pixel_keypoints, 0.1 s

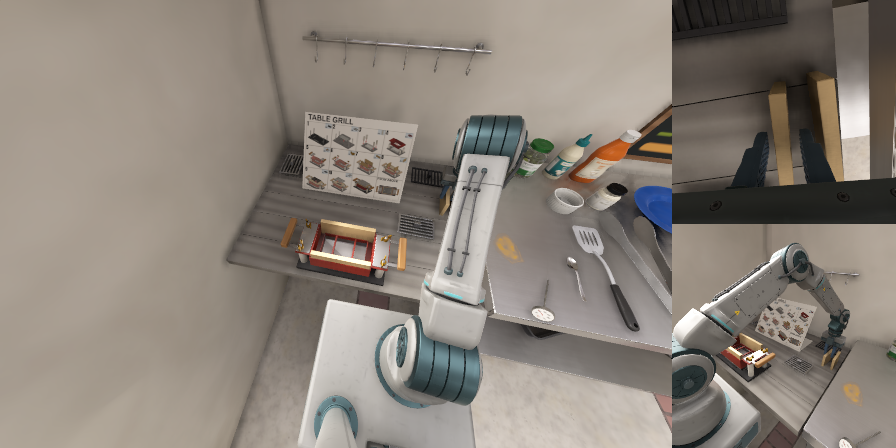R 437 -109 878, -1 57 82, 96 24 -16, 30. Base. Camera 720, 0 -57 -82

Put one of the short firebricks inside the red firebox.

R624423500607456498612458503 B500500500
